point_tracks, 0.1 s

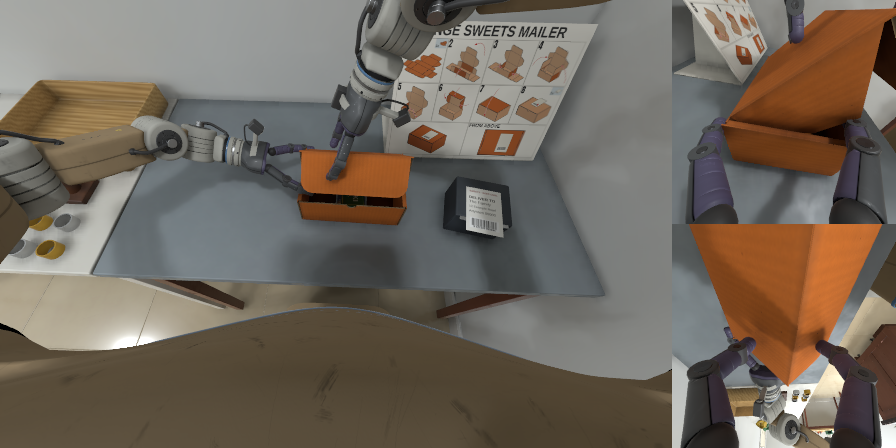R -6 -132 475, -35 45 82, -7 86 -50, 70, tips 0 -41 146, 0 45 146. L -64 -131 569, 95 16 27, 4 79 -61, 126, tips 0 75 146, 0 -76 146. Base. Head 3 63. Camera 1338, 0 -45 -89
0: (358.4, 103.2, 0.376)
1: (333.8, 139.6, 0.497)
2: (330.4, 173.0, 0.452)
3: (0.000, -0.041, 0.146)
4: (0.000, 0.045, 0.146)
10: (254.8, 155.5, 0.537)
11: (306.8, 189.5, 0.525)
12: (308.7, 148.7, 0.614)
13: (0.000, 0.075, 0.146)
14: (0.000, -0.076, 0.146)
base: (0.000, 0.000, 0.000)
head: (0.044, 1.103)

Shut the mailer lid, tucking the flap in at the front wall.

0: (357.6, 106.2, 0.396)
1: (334.0, 144.7, 0.513)
2: (331.2, 171.0, 0.472)
4: (0.000, 0.042, 0.147)
10: (254.6, 155.3, 0.537)
11: (306.7, 187.9, 0.526)
12: (308.4, 149.7, 0.612)
14: (0.000, -0.072, 0.148)
